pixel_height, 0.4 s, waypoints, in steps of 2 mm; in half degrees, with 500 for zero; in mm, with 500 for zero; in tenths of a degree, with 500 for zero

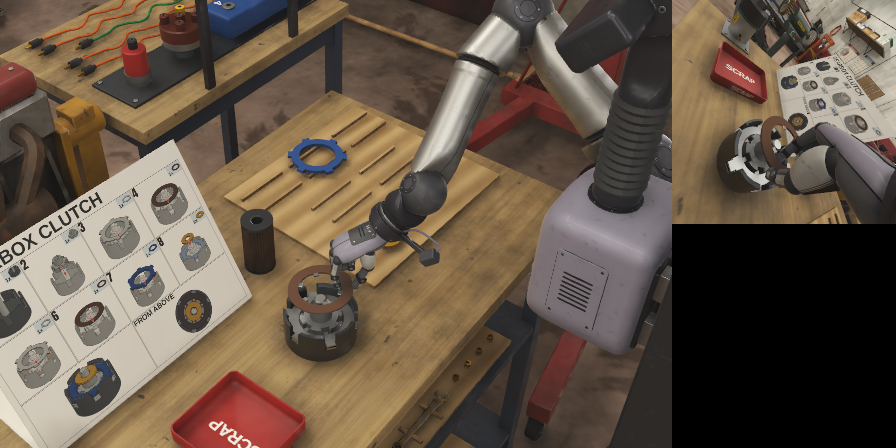R 19 990 954, -8 100 3, -98 -8 -18, 4, tips 13 28 105, 13 51 106, 6 38 53, -8 36 47. Base. Camera 1938, 0 67 74, 100 0 0

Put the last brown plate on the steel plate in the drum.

R347285473500500500496t502513496i502487495m500500500r500500500 B500500500
